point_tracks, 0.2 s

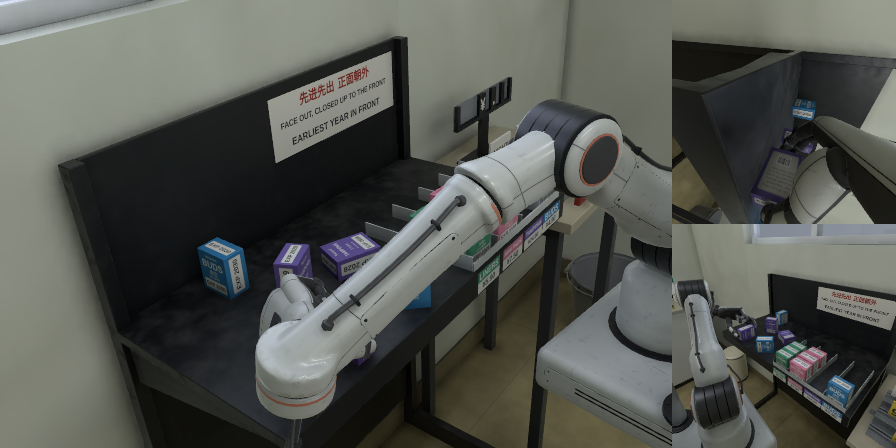R 3 163 981, 60 9 80, -76 -27 59, 90, tips 22 11 177, 34 123 178, 9 122 178, -14 57 89, -30 56 81. Base. Camera 651, -8 -87 -48
0: (285.3, 334.3, 0.885)
1: (365.7, 344.1, 0.948)
2: (310.6, 317.6, 1.013)
3: (0.022, 0.011, 0.177)
4: (0.034, 0.123, 0.178)
5: (0.009, 0.122, 0.178)
6: (-0.014, 0.057, 0.089)
7: (-0.030, 0.056, 0.081)
base: (0.000, 0.000, 0.000)

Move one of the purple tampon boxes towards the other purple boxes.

0: (285.4, 334.3, 0.885)
1: (370.0, 346.1, 0.943)
2: (307.0, 315.8, 1.018)
3: (0.022, 0.003, 0.177)
4: (0.034, 0.130, 0.178)
5: (0.009, 0.130, 0.178)
6: (-0.014, 0.056, 0.092)
7: (-0.029, 0.055, 0.083)
